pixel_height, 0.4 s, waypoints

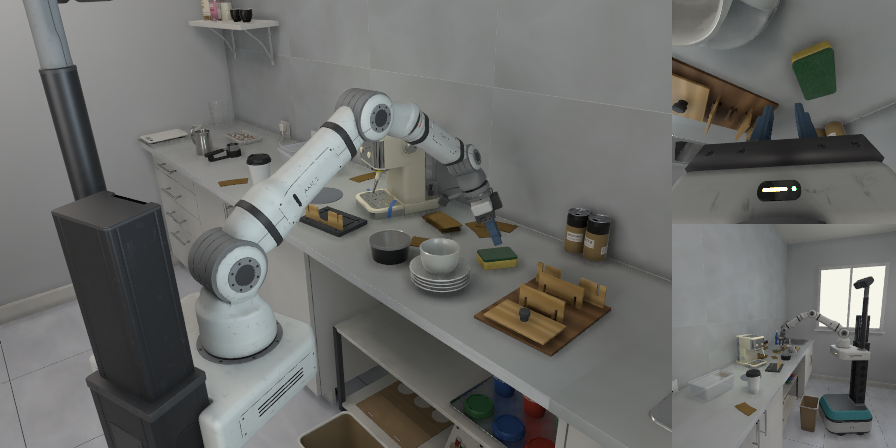R 376 649 1290, 39 91 -11, 21 3 98, 30. Base. Camera 758, -3 41 91, 100 6 0

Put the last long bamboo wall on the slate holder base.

R533248103491551485500
